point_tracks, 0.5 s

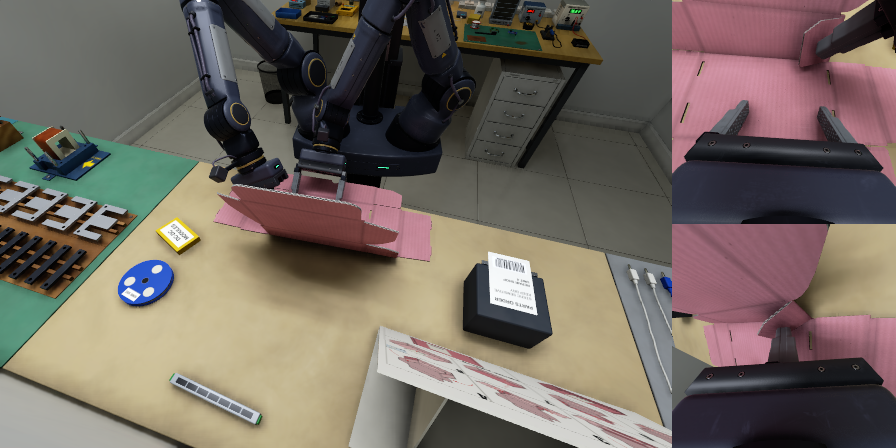R -126 -17 674, 39 84 37, -85 18 49, 0. L -52 -57 749, -19 98 1, -97 -19 14, 100. Base. Camera 554, 2 -64 -76
0: (252.6, 167.0, 0.629)
1: (282.3, 214.7, 0.669)
2: (275.6, 216.3, 0.679)
10: (323.6, 153.0, 0.747)
11: (291.5, 195.9, 0.757)
12: (337.6, 204.6, 0.740)
base: (0.000, 0.000, 0.000)

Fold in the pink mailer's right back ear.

0: (266.0, 174.1, 0.624)
1: (288.8, 224.2, 0.667)
2: (281.3, 225.0, 0.675)
10: (324.3, 156.5, 0.753)
11: (292.9, 199.1, 0.767)
12: (338.5, 207.8, 0.750)
